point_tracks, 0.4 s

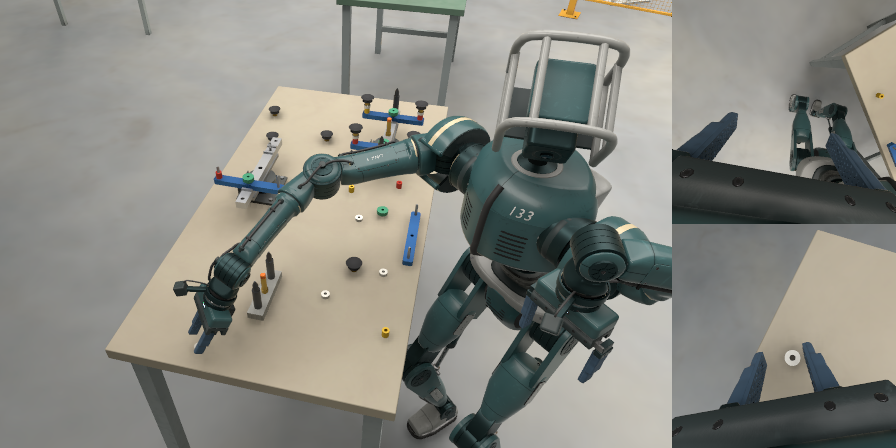R -312 259 1231, -46 77 43, -40 -62 67, 46. L 346 193 865, -1 74 67, -53 -57 63, 110. Base. Camera 1065, 1 -74 -67
0: (215.8, 300.1, 1.179)
1: (199.5, 349.4, 1.208)
2: (192.8, 327.2, 1.253)
10: (577.0, 295.4, 0.785)
11: (523.3, 317.2, 0.906)
12: (587.9, 375.6, 0.825)
base: (0.000, 0.000, 0.000)

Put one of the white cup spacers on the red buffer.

0: (216.1, 300.4, 1.185)
1: (199.8, 349.5, 1.215)
2: (193.1, 327.3, 1.259)
10: (577.0, 295.6, 0.785)
11: (523.3, 317.3, 0.906)
12: (587.8, 375.7, 0.825)
